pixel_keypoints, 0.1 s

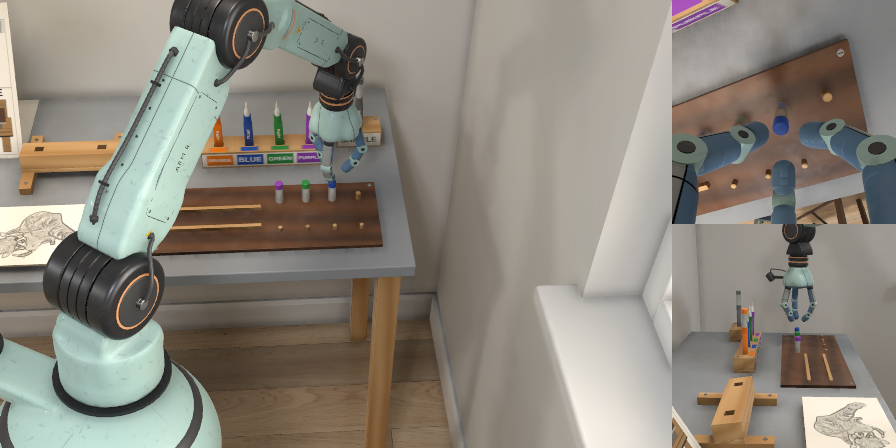R -3 -106 1713, -2 71 70, 68 52 -51, 27, tips 0 -21 146, 18 11 146, -19 11 147. Base. Camera 2015, 1 -71 -70

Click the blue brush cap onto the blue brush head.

R498342504487409505506430503t500500500i501501500m500501500 B500500500
